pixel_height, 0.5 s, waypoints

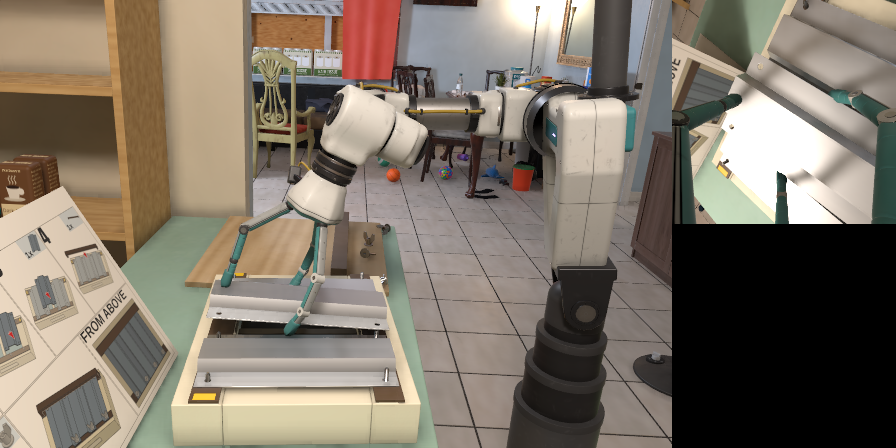R -83 376 759, -40 91 -4, 91 40 4, 130, tips 0 -68 201, 64 33 200, -66 34 200. Base. Camera 483, 1 32 95, 100 -4 0

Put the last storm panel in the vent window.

R270302097500500500485t500500500i489497501m511497501 B500500500
